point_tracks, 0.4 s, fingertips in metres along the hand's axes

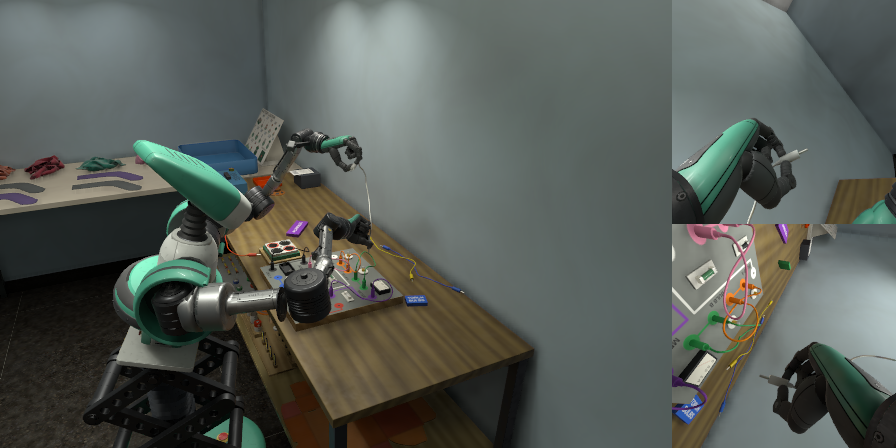R 116 57 1505, 85 41 34, -16 -41 90, 0, tips 18 35 106, 19 56 108, 7 45 63, -10 42 56, -22 42 51. L 64 -170 1431, 60 79 -11, -58 53 61, 0, tips 20 -35 106, 19 -56 108, 6 -45 63, -11 -43 55, -22 -42 50. Base. Camera 1667, 0 -91 -41
0: (339.5, 225.6, 1.465)
1: (372.7, 242.5, 1.496)
2: (371.2, 239.7, 1.514)
3 thumb: (0.018, 0.035, 0.106)
4 index: (0.019, 0.056, 0.108)
5 middle: (0.007, 0.045, 0.063)
6 ring: (-0.010, 0.042, 0.056)
7 little: (-0.022, 0.042, 0.051)
10: (332.4, 134.8, 1.444)
11: (354.6, 167.9, 1.437)
12: (358.7, 163.8, 1.424)
13 thumb: (0.020, -0.035, 0.106)
14 index: (0.019, -0.056, 0.108)
15 middle: (0.006, -0.045, 0.063)
16 ring: (-0.011, -0.043, 0.055)
17 little: (-0.022, -0.042, 0.050)
base: (0.000, 0.000, 0.000)

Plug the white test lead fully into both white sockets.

0: (324.5, 226.2, 1.471)
1: (356.9, 244.1, 1.506)
2: (355.4, 241.3, 1.523)
3 thumb: (0.020, 0.053, 0.095)
4 index: (0.023, 0.038, 0.096)
6 ring: (-0.011, 0.042, 0.056)
7 little: (-0.022, 0.042, 0.050)
10: (319.2, 140.4, 1.486)
11: (336.4, 175.5, 1.494)
12: (339.7, 173.1, 1.478)
13 thumb: (0.022, -0.053, 0.096)
14 index: (0.023, -0.039, 0.096)
15 middle: (0.007, -0.045, 0.063)
16 ring: (-0.010, -0.043, 0.056)
17 little: (-0.022, -0.043, 0.050)
